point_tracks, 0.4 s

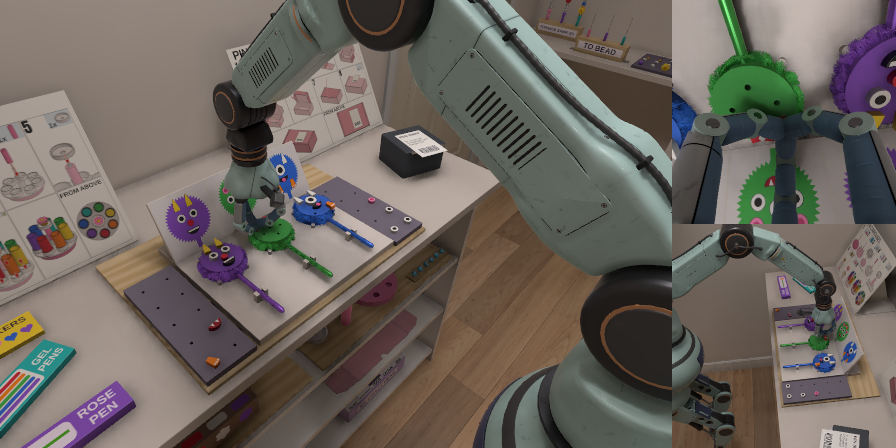R -152 6 866, -4 78 62, -99 4 -11, 0, tips 0 -5 132, 6 2 132, -4 4 132. Base. Camera 606, 4 -78 -62
0: (250.0, 172.2, 0.792)
1: (260.2, 225.9, 0.867)
2: (249.5, 226.3, 0.865)
3: (0.000, -0.005, 0.132)
4: (0.006, 0.002, 0.132)
5: (-0.004, 0.004, 0.132)
base: (0.000, 0.000, 0.000)

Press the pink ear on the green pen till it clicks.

0: (269.9, 158.0, 0.798)
1: (282.1, 212.6, 0.874)
2: (264.4, 213.3, 0.870)
3: (0.000, -0.019, 0.133)
4: (0.016, 0.009, 0.132)
5: (-0.016, 0.009, 0.132)
